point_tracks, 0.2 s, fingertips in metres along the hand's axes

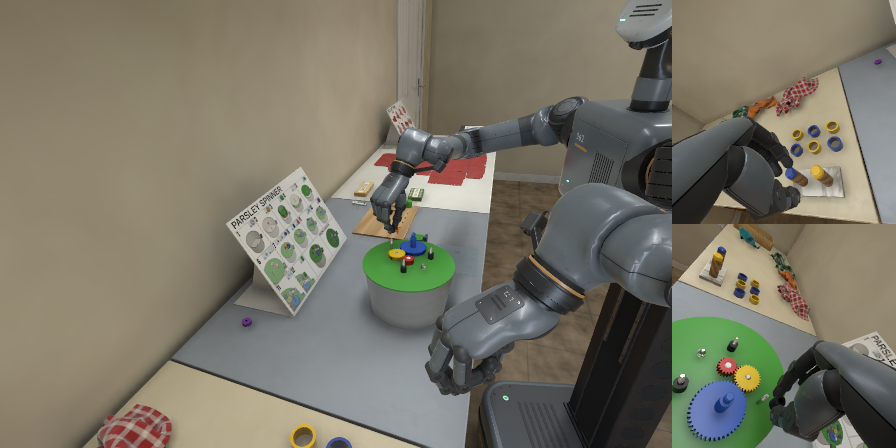R 145 5 960, 9 88 47, -79 35 -51, 1, tips 17 33 123, 24 57 125, 6 45 63, -14 43 57. L 158 179 436, 8 87 48, 99 -13 7, 23, tips 16 -27 124, 25 -67 125, 6 -67 125, -13 -40 66. Base. Camera 662, -7 -88 -47
0: (389.3, 182.7, 0.904)
1: (392.9, 223.6, 0.965)
2: (387.1, 226.4, 0.954)
3 thumb: (0.017, 0.033, 0.123)
4 index: (0.024, 0.057, 0.125)
5 middle: (0.006, 0.045, 0.063)
6 ring: (-0.014, 0.043, 0.057)
10: (477.2, 294.0, 0.378)
11: (483.9, 369.3, 0.437)
12: (449.2, 375.1, 0.434)
13 thumb: (0.016, -0.027, 0.124)
14 index: (0.025, -0.067, 0.125)
15 middle: (0.006, -0.067, 0.125)
16 ring: (-0.013, -0.040, 0.066)
base: (0.000, 0.000, 0.000)

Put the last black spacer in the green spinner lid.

0: (388.2, 185.2, 0.892)
1: (391.9, 226.5, 0.953)
2: (386.1, 229.2, 0.944)
3 thumb: (0.020, 0.045, 0.119)
4 index: (0.023, 0.045, 0.120)
6 ring: (-0.013, 0.043, 0.057)
10: (477.3, 293.7, 0.379)
11: (484.0, 369.0, 0.438)
12: (449.2, 374.8, 0.435)
13 thumb: (0.017, -0.027, 0.124)
16 ring: (-0.013, -0.041, 0.066)
